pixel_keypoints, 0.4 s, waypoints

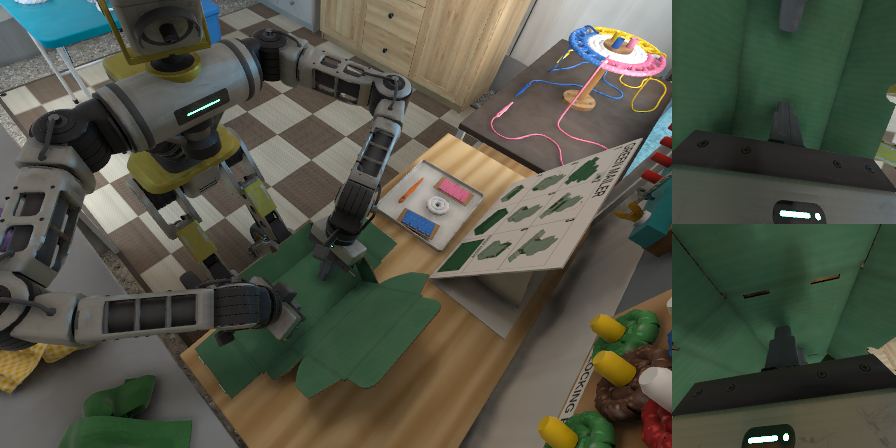R -86 169 678, 28 24 93, -73 -58 37, 0. L -26 110 739, -29 73 62, -71 -60 38, 0. Base. Camera 687, 6 -57 -82

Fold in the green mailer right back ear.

R382681397430670410424659412 L501523518483574517489583517 B500500500
